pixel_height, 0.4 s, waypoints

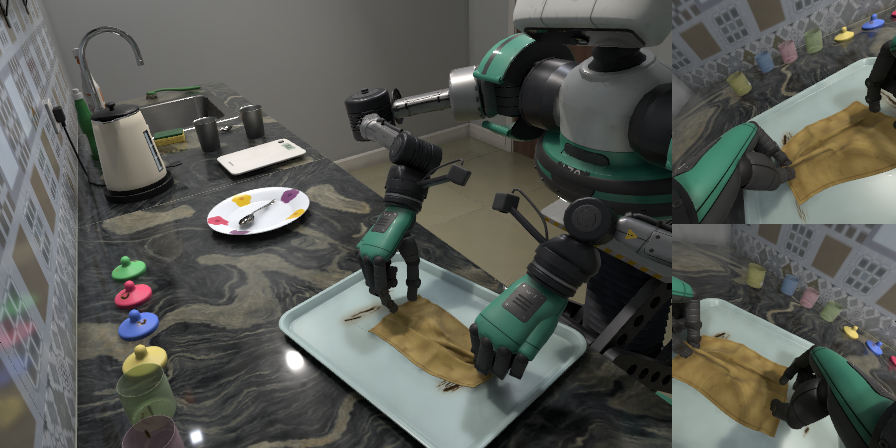R 37 487 653, 14 97 -20, -80 -1 -60, 12, tips 15 27 124, 16 65 125, 6 44 75, -10 40 66, -22 39 60. L 131 502 519, -14 97 20, 80 -1 60, 0, tips 16 -38 126, 16 -53 126, 6 -44 68, -10 -41 60, -21 -40 54. Camera 521, -6 47 88, 99 13 0

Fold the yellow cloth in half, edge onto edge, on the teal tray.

R398301031500495500512t500492500i500509500m500500500r500500500l500500500 L486362018t500491498i501507498m500500499r500500500l500500500
